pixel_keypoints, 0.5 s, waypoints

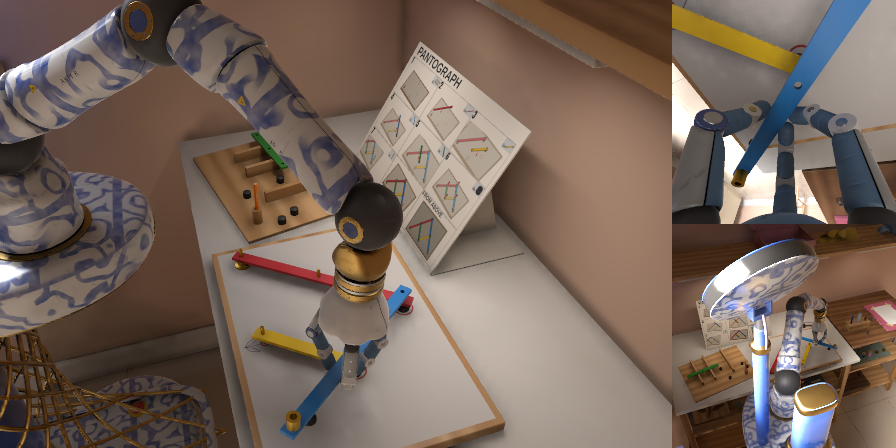R 13 196 768, -9 81 58, 84 37 -40, 17, tips 0 -24 146, 11 8 144, -9 8 145. Base. Camera 705, -2 -79 -61

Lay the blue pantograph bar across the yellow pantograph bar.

R520617501504709497517721505t500506497i500497500m503496498 B500500500
